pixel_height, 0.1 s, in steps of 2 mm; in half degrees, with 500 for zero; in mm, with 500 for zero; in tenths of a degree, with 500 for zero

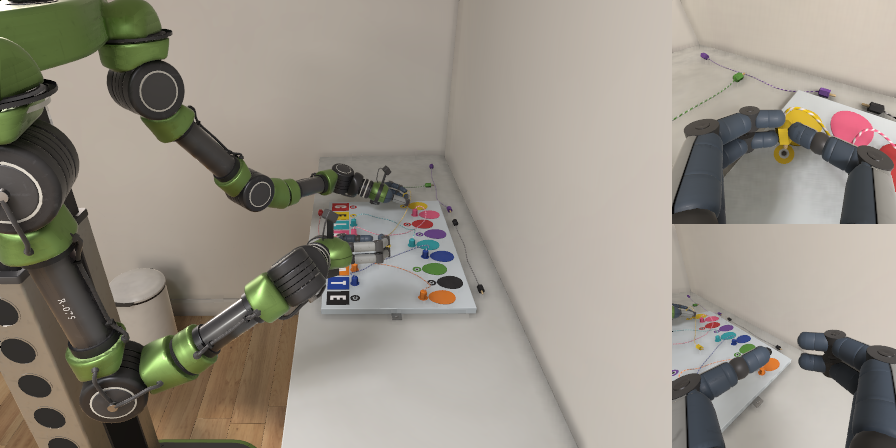R 72 508 820, 84 11 54, 55 -25 -80, 25, tips 0 -22 129, 12 21 130, -12 21 131. L 214 712 1428, 82 34 45, 46 8 -89, 5, tips 0 12 128, 12 -8 130, -12 -12 130. Base. Camera 1629, -1 50 87, 100 3 0

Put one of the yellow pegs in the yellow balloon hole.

R378240560500500500501t500500500i500500500m500500500 L406195457502501501497t500498499i500501499m500503499 B500500500
